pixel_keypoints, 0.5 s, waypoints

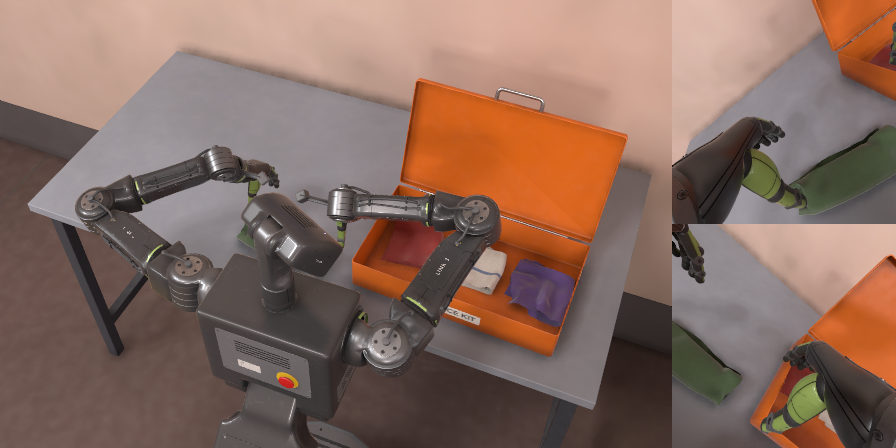R 30 10 1882, -2 66 75, 32 -71 63, 90, tips 15 -6 124, 21 99 125, 4 100 125, -13 100 122, -28 100 105. L -185 -71 1970, 9 68 72, -48 67 -57, 90, tips 15 6 124, 21 -99 125, 4 -99 125, -12 -100 122, -27 -96 107. Base. Camera 1562, -2 -67 -74

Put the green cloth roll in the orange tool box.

R480464524472535525487491521t500500500i500500500m500500500r500500500 L399423516396494516419454515t500500500i500501500m500500500r500500500l499497498 B500500500
